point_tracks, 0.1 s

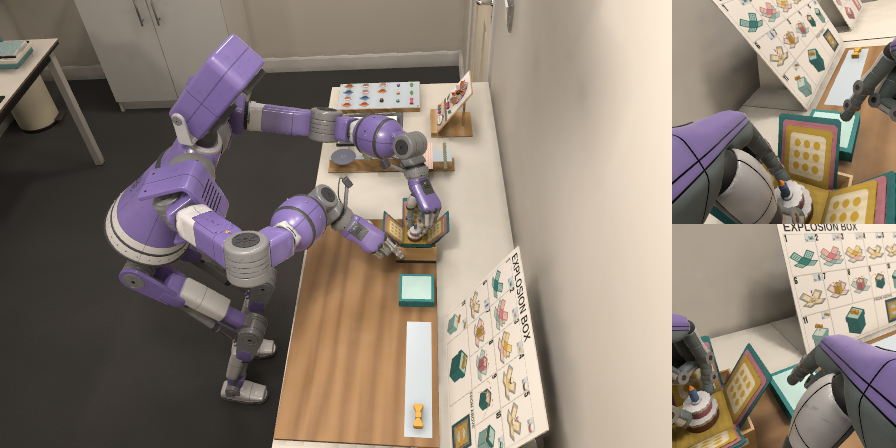R 130 53 1572, 49 33 81, 63 51 -59, 63, tips 15 -7 124, 15 100 125, 6 43 75, -10 40 66. L 213 12 1622, -16 81 56, -60 -53 60, 14, tips 15 -26 125, 15 -66 125, 7 -44 75, -10 -40 66. Base. Camera 1269, -10 -70 -71
0: (364.4, 228.6, 1.475)
1: (374.6, 235.4, 1.596)
2: (396.4, 252.3, 1.547)
3: (0.015, -0.007, 0.124)
4: (0.015, 0.100, 0.125)
5: (0.006, 0.043, 0.075)
6: (-0.010, 0.040, 0.066)
10: (425.8, 189.8, 1.554)
11: (410.7, 224.2, 1.632)
12: (419.4, 231.1, 1.612)
13: (0.015, -0.026, 0.125)
14: (0.015, -0.066, 0.125)
15: (0.007, -0.044, 0.075)
16: (-0.010, -0.040, 0.066)
base: (0.000, 0.000, 0.000)

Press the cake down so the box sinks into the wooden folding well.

0: (364.4, 228.6, 1.475)
1: (374.5, 235.3, 1.596)
2: (396.5, 252.4, 1.547)
4: (0.015, 0.099, 0.125)
10: (425.8, 189.8, 1.554)
11: (412.5, 225.6, 1.628)
12: (417.6, 229.7, 1.616)
13: (0.015, -0.031, 0.123)
14: (0.016, -0.061, 0.124)
15: (0.007, -0.044, 0.073)
16: (-0.010, -0.040, 0.064)
